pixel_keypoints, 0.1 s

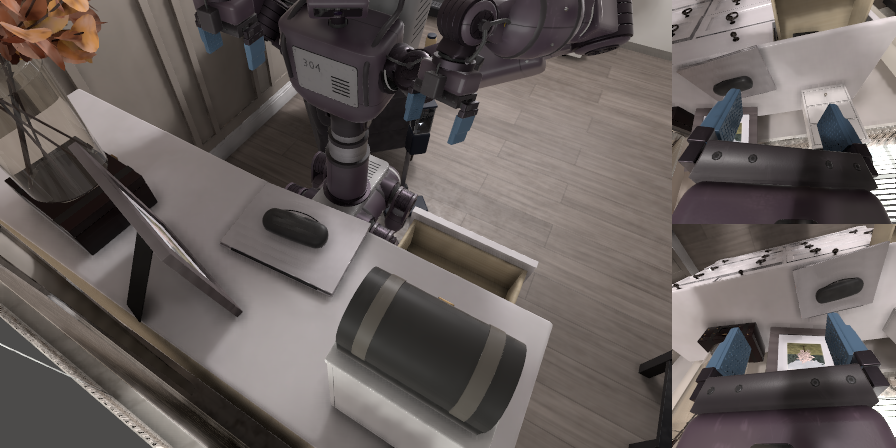R -190 -325 734, 1 58 82, 85 43 -31, 94. L 179 -181 709, -13 78 61, 62 54 -56, 94. Camera 1829, -1 -58 -82

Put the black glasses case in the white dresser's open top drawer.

R382143500376229500422255500 L602274537602392527563351535
